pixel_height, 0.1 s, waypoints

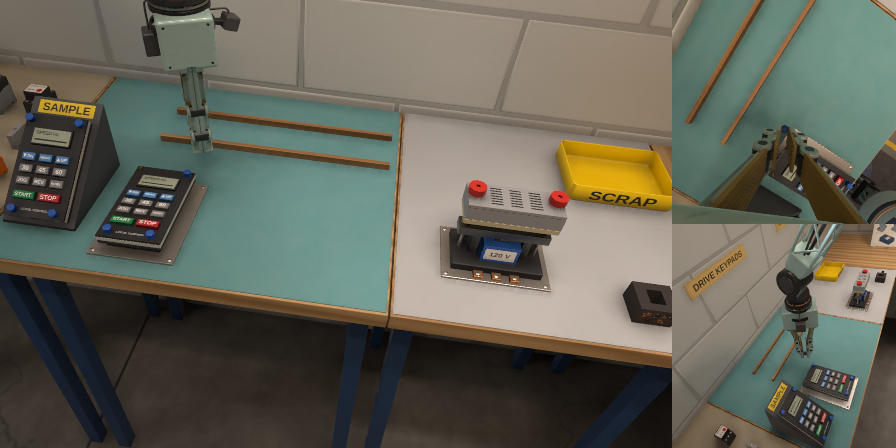R -204 572 787, 2 100 0, 32 0 -95, 12. Camera 669, 5 70 71, 100 -6 0

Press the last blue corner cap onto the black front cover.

R166140096500529502488
